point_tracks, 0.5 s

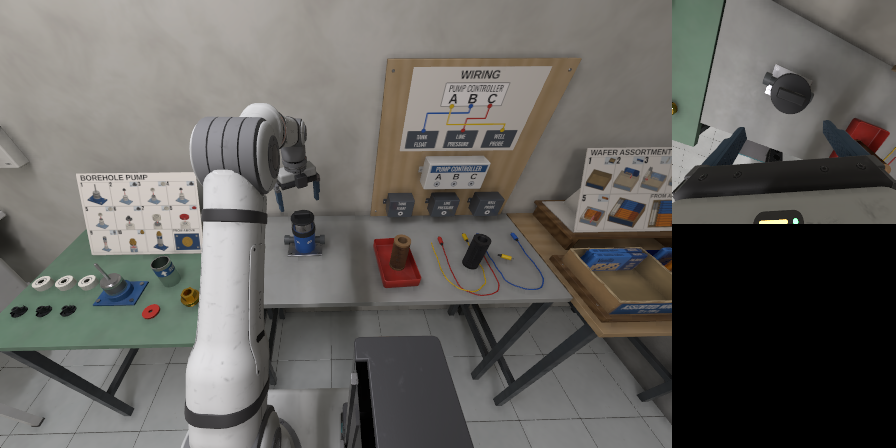R -117 -72 843, 0 75 66, 87 -33 38, 110. Base. Head -91 41. Camera 749, 0 -75 -66
0: (294.5, 166.9, 0.763)
1: (279.1, 206.8, 0.818)
2: (316.6, 194.5, 0.867)
base: (0.000, 0.000, 0.000)
head: (-1.591, 0.720)

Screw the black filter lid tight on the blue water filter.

0: (293.7, 167.4, 0.741)
1: (277.9, 208.5, 0.795)
2: (316.5, 195.9, 0.844)
base: (0.000, 0.000, -0.001)
